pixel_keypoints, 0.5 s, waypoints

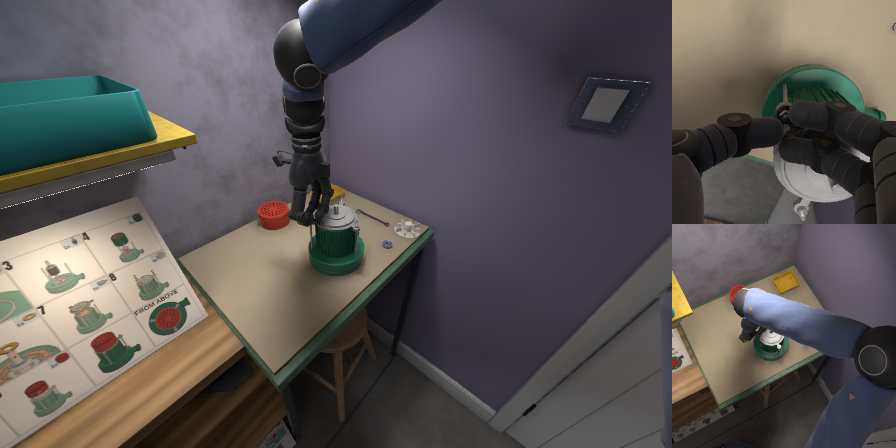R -59 -14 641, 0 80 60, 43 -54 72, 0, tips 0 -12 158, 15 13 161, -15 7 158. Base. Head -8 36. Camera 535, 0 -80 -59

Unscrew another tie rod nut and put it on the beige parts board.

R472422498473492498477486499t500503498i500494497m500500500 B500500500 E500500
